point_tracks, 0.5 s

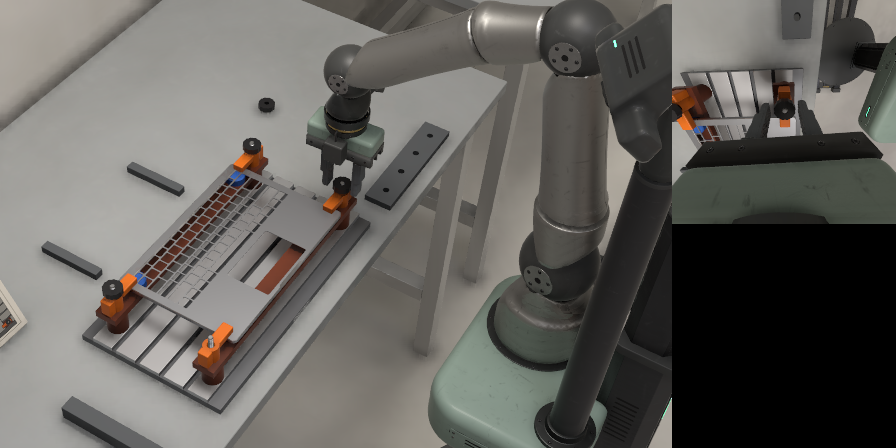R 9 -67 1776, -5 69 73, 89 36 -28, 39. Base. Camera 1349, 5 -68 -73
0: (345.2, 124.0, 1.689)
1: (324.4, 174.2, 1.785)
2: (357.6, 187.4, 1.768)
base: (0.000, 0.000, 0.000)

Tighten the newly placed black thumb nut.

0: (345.0, 124.3, 1.689)
1: (326.3, 188.9, 1.763)
2: (355.1, 173.2, 1.790)
